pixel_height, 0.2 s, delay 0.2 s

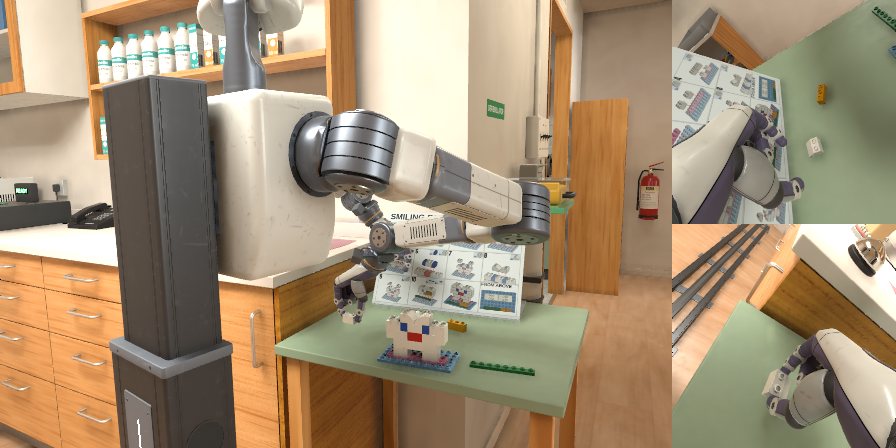R 24 378 1146, 0 100 0, -79 0 62, 14, tips 15 25 124, 15 64 125, 7 43 71, -10 40 63, -21 39 57. L 153 306 1330, 0 100 0, -98 0 19, 28, tips 16 -17 124, 15 -76 125, 6 -43 74, -10 -40 66, -21 -40 59. Base. Camera 447, 0 14 99, 100 3 0

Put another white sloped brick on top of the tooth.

R357267187500516500486t505543480i509459477m500500495r500500496l500501497 L394266142t500500500i500499500m500500500r500500500l499500499 B500500500
